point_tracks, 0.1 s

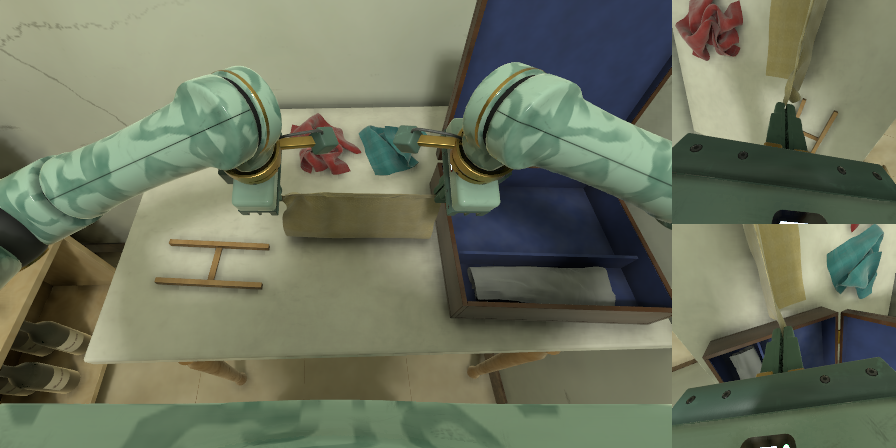R 163 -46 492, 0 24 97, 0 -97 24, 2. L -95 -48 496, 1 23 97, -1 97 -23, 1. Base. Head 0 58. Camera 566, 0 -53 -85
0: (475.4, 158.5, 0.376)
1: (442.4, 199.4, 0.490)
2: (441.3, 185.7, 0.495)
10: (253.4, 158.6, 0.379)
11: (272.7, 198.1, 0.493)
12: (273.4, 185.0, 0.498)
base: (0.000, 0.000, 0.000)
head: (0.001, 1.013)

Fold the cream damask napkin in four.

0: (472.8, 179.8, 0.382)
1: (441.7, 219.0, 0.494)
2: (440.4, 204.5, 0.501)
10: (254.5, 179.8, 0.385)
11: (272.7, 217.2, 0.498)
12: (273.6, 203.5, 0.504)
